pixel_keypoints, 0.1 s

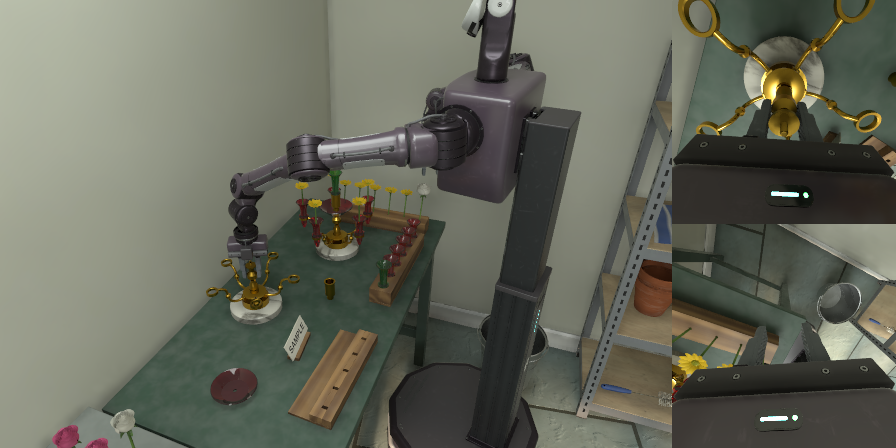R 369 -204 1889, 3 86 51, 100 -7 6, 44. L -250 145 1442, 3 86 51, 100 -5 4, 32. Base. Camera 984, -3 -86 -51

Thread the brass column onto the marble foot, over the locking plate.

R595377500 L411521502421574495409569506 B500500500
